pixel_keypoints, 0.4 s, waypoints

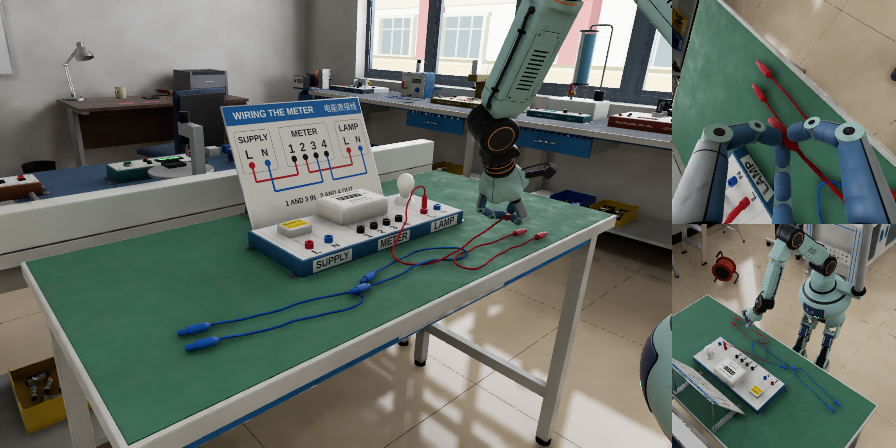R 373 -16 1049, 37 62 69, -56 74 -37, 9, tips 0 -11 130, 13 5 133, -12 5 133. Base. Camera 423, 2 -94 -35

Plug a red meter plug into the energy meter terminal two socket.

R653371483649440481642446484t500502499i491497494m509497494
